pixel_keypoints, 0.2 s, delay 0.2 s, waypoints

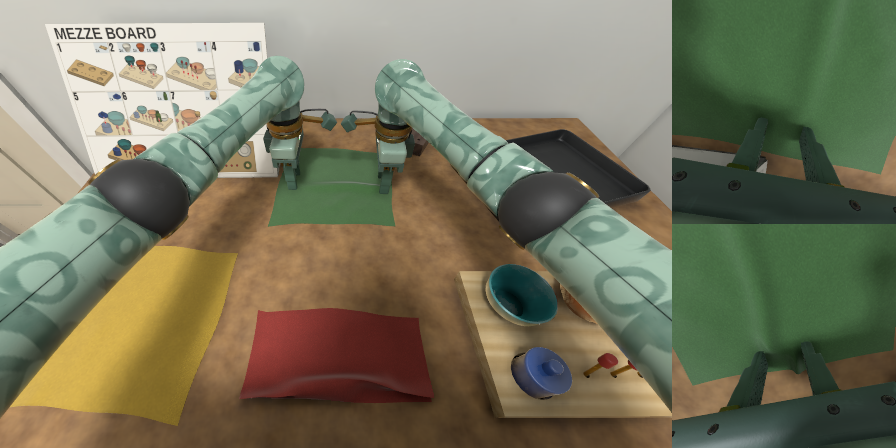R 108 -97 623, 1 62 78, 4 -78 62, 40. L -97 -107 631, 0 62 78, -5 78 -62, 38. Base. Head 0 52. Camera 441, 0 -62 -78

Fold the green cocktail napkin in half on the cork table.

R554368504547449507545424500 L450362504455442507459420500 B500500500
